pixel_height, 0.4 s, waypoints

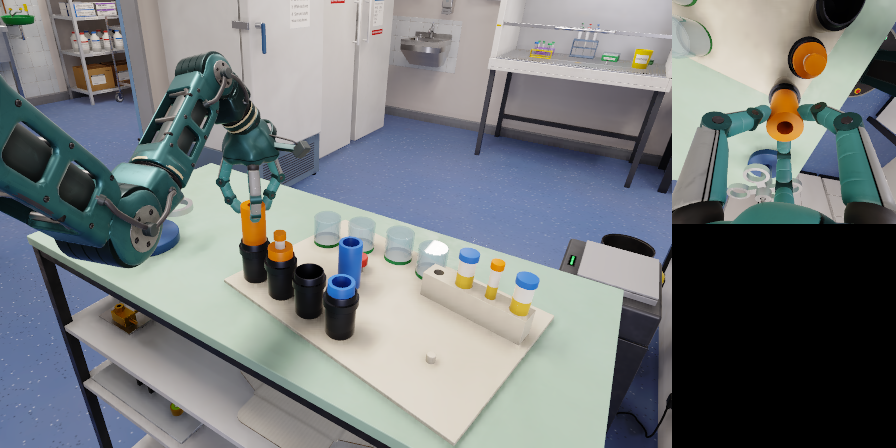R -135 371 726, 0 100 0, -71 -1 -71, 36, tips 0 -26 152, 23 13 152, -23 13 152. Base. Camera 528, 2 48 88, 100 -3 0

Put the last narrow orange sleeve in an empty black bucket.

R254230109500500500485t500511496i484488492m515493494
